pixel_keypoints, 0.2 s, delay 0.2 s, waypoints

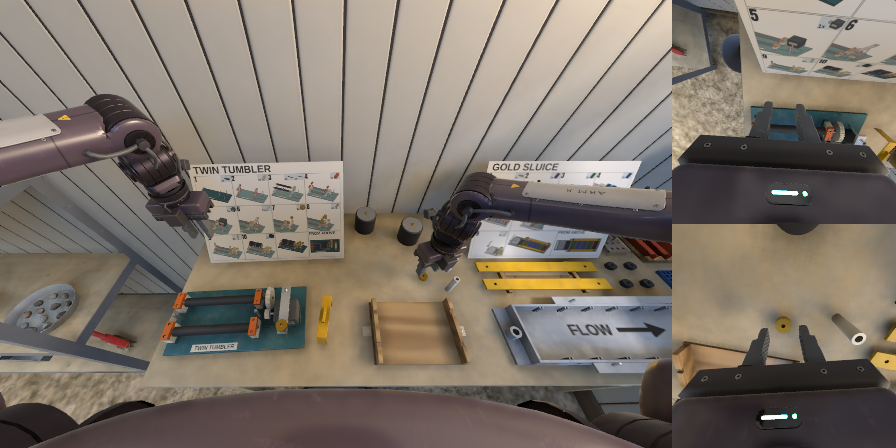R 261 128 639, 0 64 77, 95 -23 20, 40. L -341 22 568, 0 64 77, 100 -3 2, 30. Base. Head 0 50. Camera 626, 0 -64 -77

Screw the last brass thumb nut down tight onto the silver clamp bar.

R604532507 L340460501376511500356512500 B500501500 E500500
